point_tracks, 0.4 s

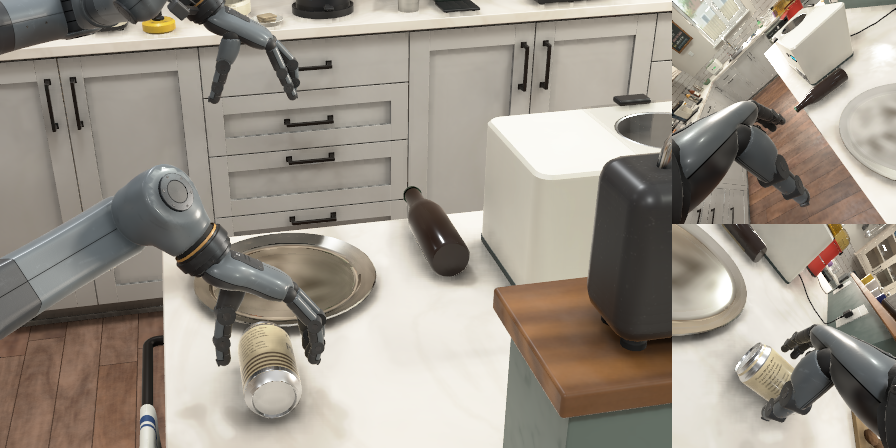R -81 147 1083, 6 95 30, 98 -11 15, 86, tips 17 -4 123, 28 98 125, 6 98 125, -17 98 121. L -127 -202 1413, 3 89 46, -98 10 -14, 96, tips 17 13 122, 29 -106 123, 6 -107 125, -18 -107 121. Camera 681, -3 -89 -46
0: (257.2, 251.4, 1.048)
1: (220.8, 353.3, 1.076)
2: (310.0, 342.0, 1.091)
3: (0.017, -0.004, 0.123)
4: (0.028, 0.098, 0.125)
5: (0.006, 0.098, 0.125)
6: (-0.017, 0.098, 0.121)
10: (246.9, 13.6, 1.358)
11: (214.3, 94.4, 1.404)
12: (289.7, 88.2, 1.421)
13: (0.017, 0.013, 0.122)
14: (0.029, -0.106, 0.123)
15: (0.006, -0.107, 0.125)
16: (-0.018, -0.107, 0.121)

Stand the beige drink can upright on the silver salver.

0: (257.8, 266.3, 1.057)
1: (227.6, 366.3, 1.086)
2: (304.7, 356.3, 1.100)
3: (0.017, 0.004, 0.123)
4: (0.028, 0.091, 0.125)
5: (0.006, 0.092, 0.125)
6: (-0.017, 0.093, 0.121)
10: (246.7, 13.5, 1.358)
11: (214.2, 94.3, 1.404)
12: (289.6, 88.1, 1.421)
